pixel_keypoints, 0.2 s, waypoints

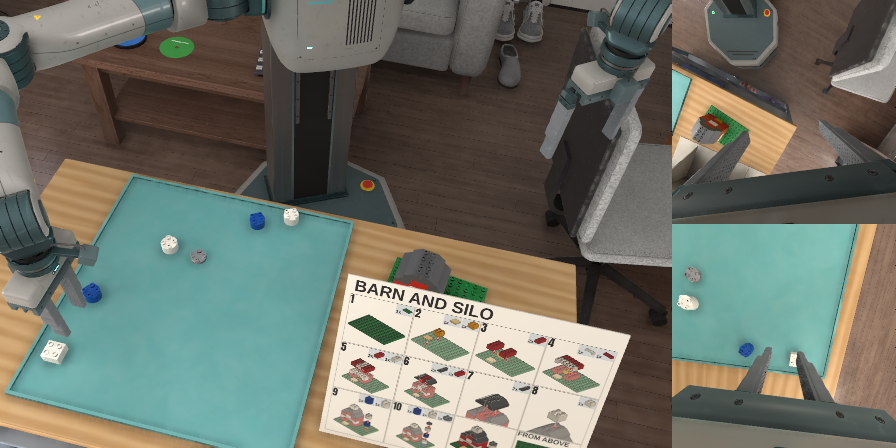R -449 154 1066, -5 60 79, -24 77 -60, 45. L 437 -151 1135, -5 61 79, 91 -29 29, 128. Base. Camera 1064, 6 -61 -79

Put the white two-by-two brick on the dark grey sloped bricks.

R187609506221639505201689504 L766295500773358500707389500 B500500500
